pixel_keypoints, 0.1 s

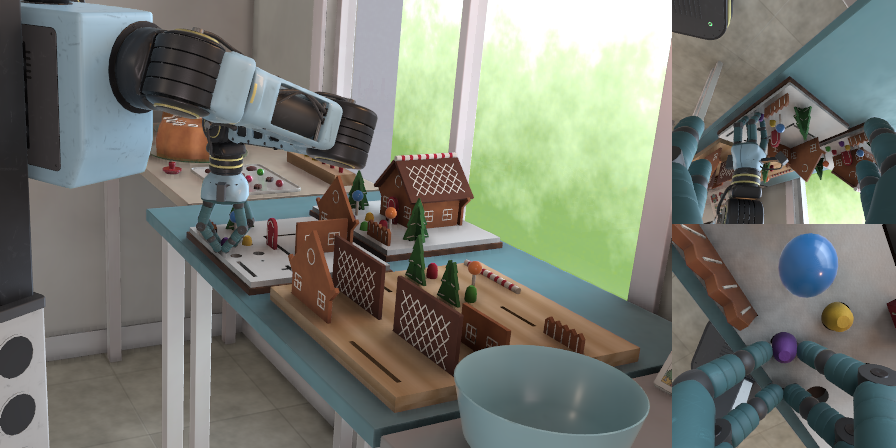R -206 33 1568, -7 95 29, 100 8 -2, 16, tips 19 -16 131, 19 17 130, -19 7 130, -19 -8 130. L -405 -212 1647, 46 88 12, 30 -28 91, 112, tips 19 66 131, 19 -66 131, -19 -66 131, -19 66 131. Base. Camera 1352, 6 -96 -29

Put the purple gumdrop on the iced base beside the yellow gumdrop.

R390431500377525500399528500t500498500i500504500m500504500r500498500 L259251500307327500272343500 B500500500
